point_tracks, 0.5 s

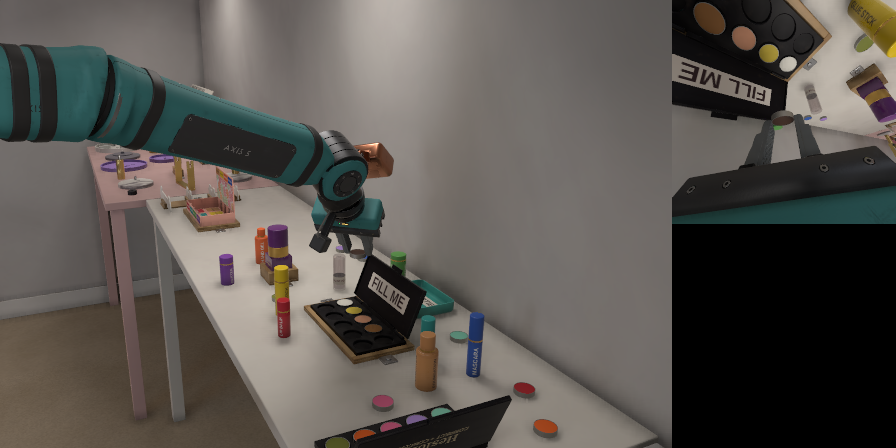R 39 41 1090, 19 57 80, -95 -9 30, 29. Camera 492, 0 -95 -30
0: (344.7, 205.9, 0.994)
1: (370.1, 247.2, 1.082)
2: (343.8, 244.3, 1.097)

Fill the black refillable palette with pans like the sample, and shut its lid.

0: (362.8, 252.1, 0.893)
1: (394.5, 295.7, 0.974)
2: (367.5, 290.3, 0.994)
